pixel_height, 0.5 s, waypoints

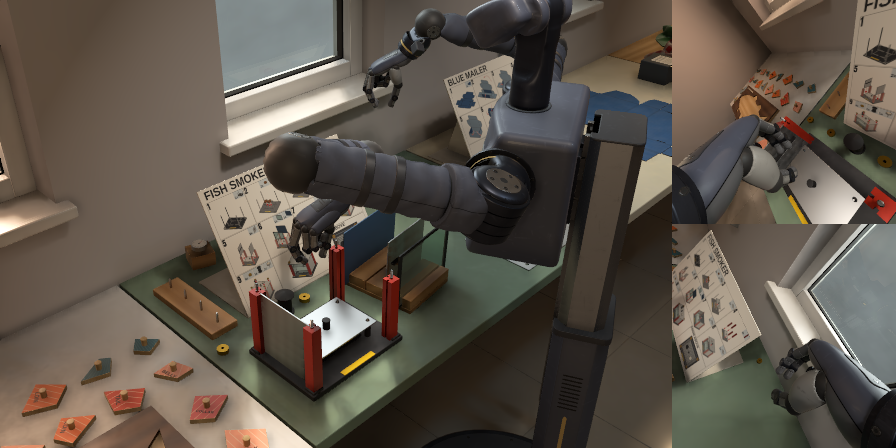R 109 730 1761, 0 100 0, -98 0 18, 22, tips 15 28 125, 24 65 125, 6 66 126, -10 40 66, -22 39 60. L -58 842 1250, -3 100 -5, 91 5 42, 27, tips 15 -26 125, 24 -68 126, 7 -68 125, -10 -40 66, -22 -39 59. Base. Camera 1062, -1 53 85, 100 1 0

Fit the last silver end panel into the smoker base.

R382100332500500500500t500500500i500501500m500500500r500500500l500500499 L356221222501565498499t500500500i500500500m500500500r500500500l500500500 B500500500
